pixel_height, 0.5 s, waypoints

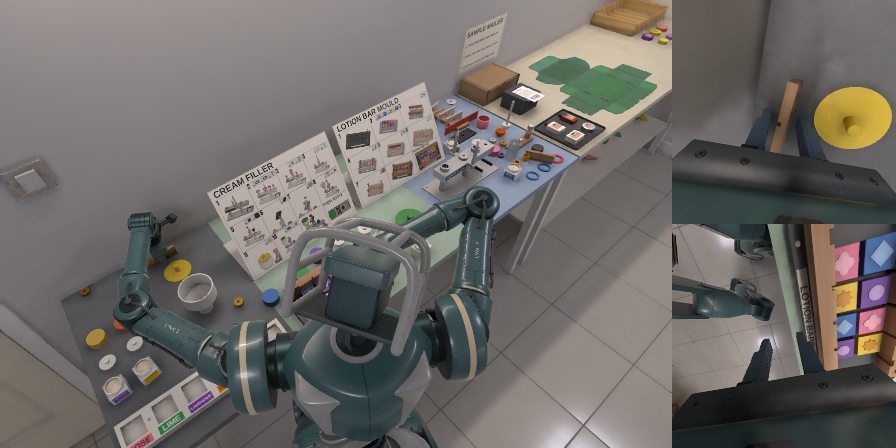R 33 959 596, -1 100 0, -62 -1 79, 35. L -622 1026 836, -18 96 23, 60 29 -74, 35. Base. Camera 1056, -3 73 68, 100 5 0

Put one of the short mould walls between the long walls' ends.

R364302096500500500500 L159255028500500500465 B500500500
